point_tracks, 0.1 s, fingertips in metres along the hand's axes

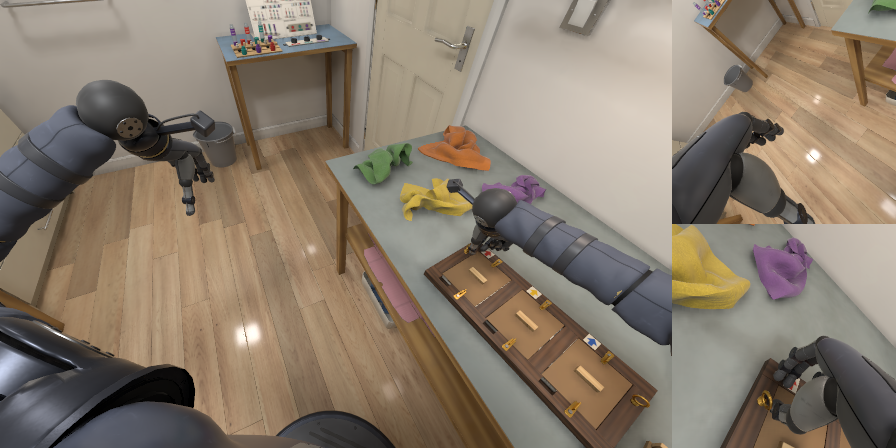R 360 60 704, -8 69 72, 85 -33 40, 21, tips 13 30 124, 24 67 125, 6 66 126, -10 40 66, -21 39 59. L -280 -66 567, 1 77 64, 6 64 -77, 96, tips 15 12 123, 21 -106 124, 4 -106 125, -13 -107 122, -28 -104 102. Base. Camera 611, 0 -66 -75
0: (500.1, 213.0, 0.617)
1: (470.9, 249.7, 0.695)
2: (481.4, 243.8, 0.712)
3 thumb: (0.013, 0.030, 0.124)
4 index: (0.024, 0.067, 0.125)
5 middle: (0.006, 0.066, 0.126)
6 ring: (-0.010, 0.040, 0.066)
7 little: (-0.021, 0.039, 0.059)
10: (176.8, 134.1, 0.490)
11: (188.9, 207.9, 0.523)
12: (206.9, 176.5, 0.611)
13 thumb: (0.015, 0.012, 0.123)
14 index: (0.021, -0.106, 0.124)
15 middle: (0.004, -0.106, 0.125)
16 ring: (-0.013, -0.107, 0.122)
17 little: (-0.028, -0.104, 0.102)
base: (0.000, 0.000, 0.000)

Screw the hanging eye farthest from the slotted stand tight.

0: (493.8, 211.4, 0.621)
1: (464.9, 248.4, 0.698)
2: (476.5, 242.0, 0.717)
3 thumb: (0.014, 0.025, 0.124)
10: (176.6, 134.1, 0.490)
11: (188.8, 207.9, 0.523)
12: (206.8, 176.5, 0.612)
